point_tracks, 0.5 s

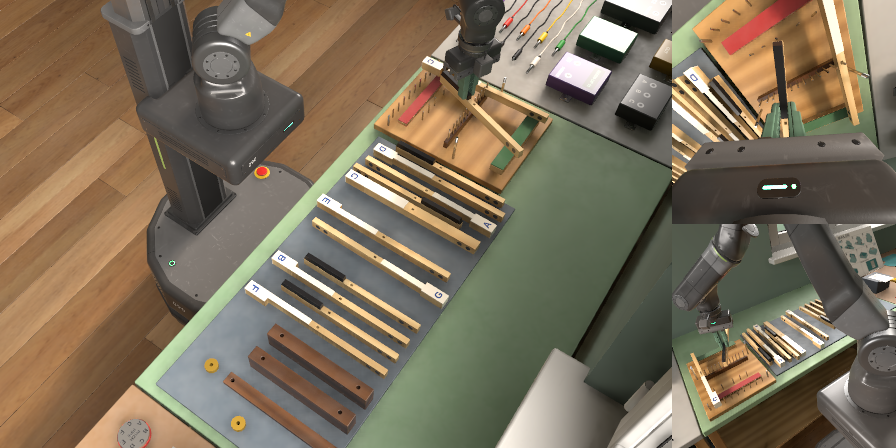R 279 -284 1539, 2 58 81, 85 -44 29, 10. Base. Camera 1258, -1 -56 -83
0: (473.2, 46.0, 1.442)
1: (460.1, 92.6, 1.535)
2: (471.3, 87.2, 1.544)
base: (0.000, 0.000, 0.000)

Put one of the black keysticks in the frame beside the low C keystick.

0: (481.6, 20.8, 1.490)
1: (472.4, 67.1, 1.584)
2: (476.9, 61.8, 1.593)
